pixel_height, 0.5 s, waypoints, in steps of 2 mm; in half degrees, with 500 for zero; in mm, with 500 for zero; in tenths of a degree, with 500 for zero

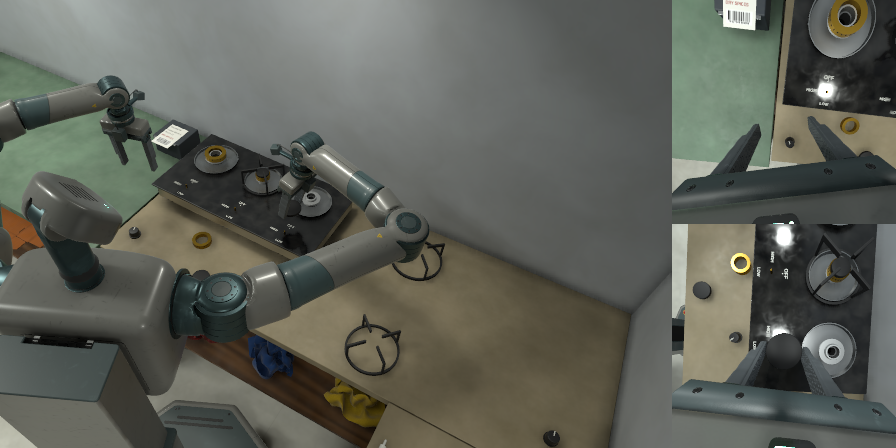R -88 1084 1029, -20 97 13, 56 0 83, 65. L -561 1059 1170, 1 100 3, 97 0 -25, 87. Base. Camera 2116, 3 75 66, 100 -4 0

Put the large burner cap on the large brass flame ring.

R247163530501510500490 L130166527496500501500 B500500500
